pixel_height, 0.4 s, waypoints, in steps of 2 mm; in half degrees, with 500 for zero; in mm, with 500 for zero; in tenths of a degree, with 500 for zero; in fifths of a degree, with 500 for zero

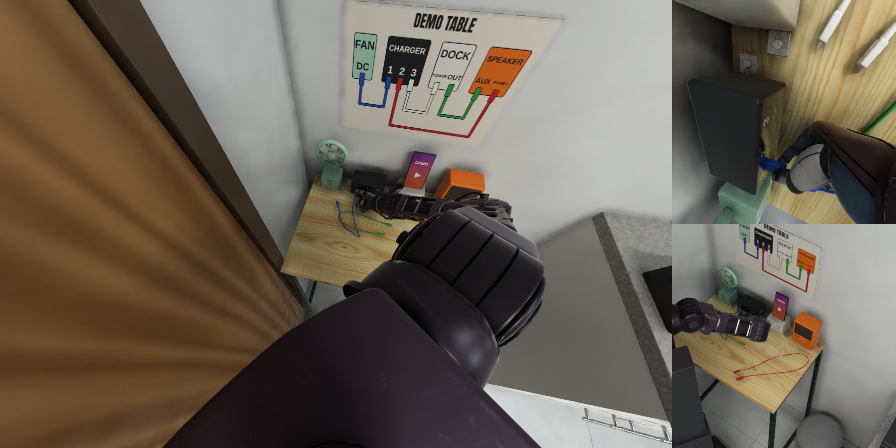R 79 671 519, -69 6 73, 8 100 -1, 0, tips 12 34 104, 13 49 106, 5 38 52, -9 36 47, -18 35 43. Base. Head -42 60. Camera 1560, 0 87 50, 100 0 0

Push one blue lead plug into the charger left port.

R359193447500500500514t501486500i500511498m500499506r500498505l500499503 B500500500 E501500
